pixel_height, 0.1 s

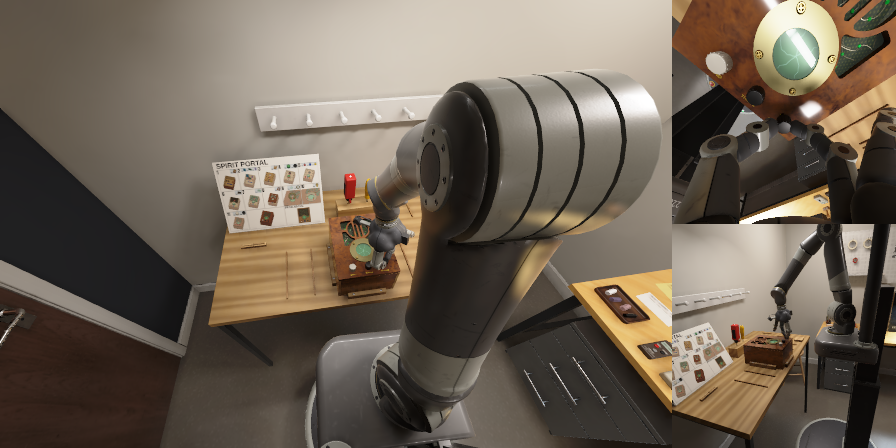R 158 654 393, 13 99 -7, 59 -2 81, 13, tips 0 -19 174, 30 121 161, 0 17 177, -30 126 156. Base. Head -5 50. Camera 823, 0 77 64, 100 0 0

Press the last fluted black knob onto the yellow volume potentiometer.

R384259165500500500487t500536480i500502499m500448464r500500500 B500500500 E500500
